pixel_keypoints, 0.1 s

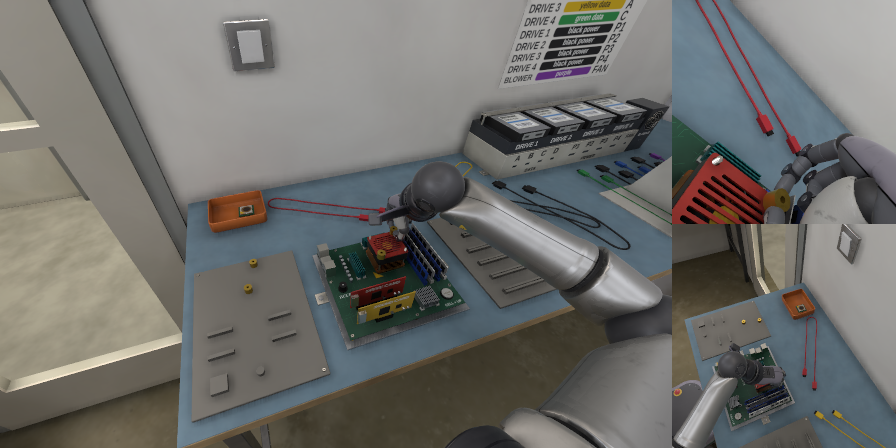R 118 18 604, 0 75 66, -11 -66 74, 3, tips 14 27 90, 17 49 91, 5 37 58, -8 34 52. Base. Head -30 42. Camera 474, 0 -74 -67

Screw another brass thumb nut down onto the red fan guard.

R566438496556517501559509492t501508496i500490495m500500497r500500499 B500500500 E499500
